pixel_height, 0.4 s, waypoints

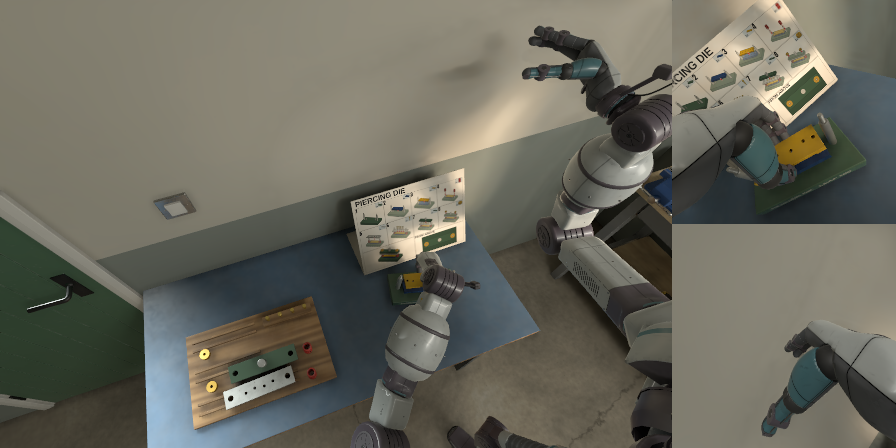R 413 415 701, -91 0 41, 41 -6 91, 119, tips 21 -14 152, 30 130 154, 6 130 155. L 272 1070 483, 1 100 -1, 9 -1 -100, 44, tips 21 -26 153, 33 -90 154, 8 -90 154. Base. Camera 1156, -2 83 55, 100 3 0

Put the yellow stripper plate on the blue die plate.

R536053741t500500500i500500500m500500500 L424278082500500500485t503465490i498518496m499517495 B500500500
